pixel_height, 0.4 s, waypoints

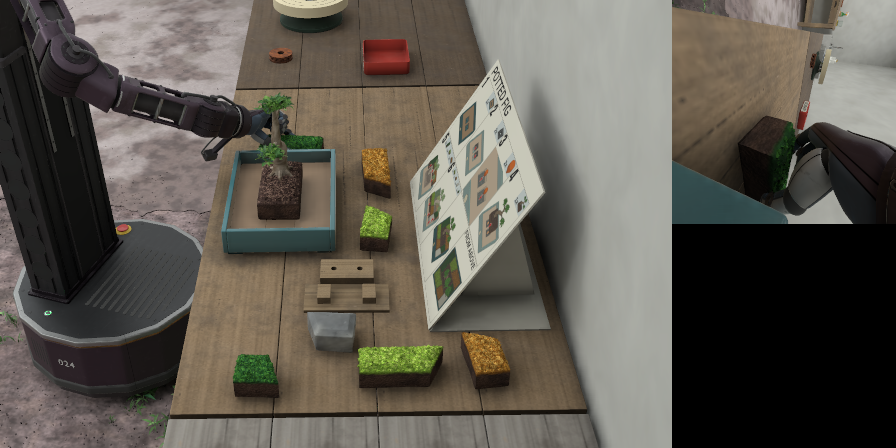R -116 920 1530, 82 56 -8, 10 0 100, 30, tips 13 9 104, 12 67 105, 5 36 57, -8 34 51, -18 34 46. Base. Camera 957, -1 59 80, 100 2 0

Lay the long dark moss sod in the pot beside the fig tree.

R287138044500500500485t501515498i501485498m501500498r500500497l500500497 B500500500
